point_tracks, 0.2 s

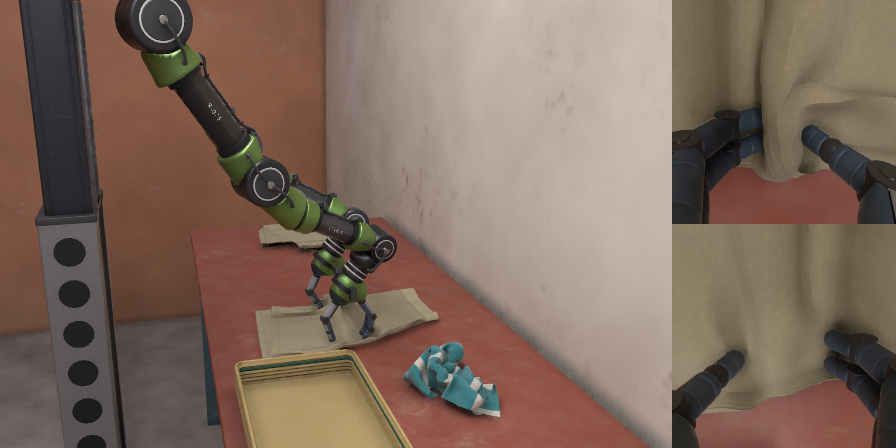R 30 266 1673, 0 96 28, 96 -8 27, 63, tips 0 -41 145, 12 40 146, -12 40 146. L -20 214 1849, 0 96 28, -96 8 -27, 28, tips 0 22 143, 12 -23 146, -12 -23 145. Base. Camera 1539, 0 -96 -28
0: (347.4, 286.6, 1.639)
1: (330.8, 335.0, 1.662)
2: (363.7, 330.7, 1.685)
3: (0.000, -0.041, 0.145)
4: (0.012, 0.040, 0.146)
5: (-0.012, 0.040, 0.146)
10: (327.2, 260.8, 1.816)
11: (318.8, 304.2, 1.843)
12: (335.9, 302.2, 1.856)
13: (0.000, 0.022, 0.143)
14: (0.012, -0.023, 0.146)
15: (-0.012, -0.023, 0.145)
base: (0.000, 0.000, 0.000)

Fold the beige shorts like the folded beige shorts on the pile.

0: (347.6, 287.1, 1.640)
1: (335.9, 334.8, 1.666)
2: (358.9, 331.8, 1.682)
3: (0.000, -0.023, 0.142)
4: (0.012, 0.025, 0.145)
5: (-0.012, 0.025, 0.145)
10: (326.9, 261.4, 1.816)
11: (316.3, 305.0, 1.842)
12: (337.4, 302.6, 1.858)
13: (0.000, 0.031, 0.145)
14: (0.012, -0.030, 0.147)
15: (-0.012, -0.031, 0.146)
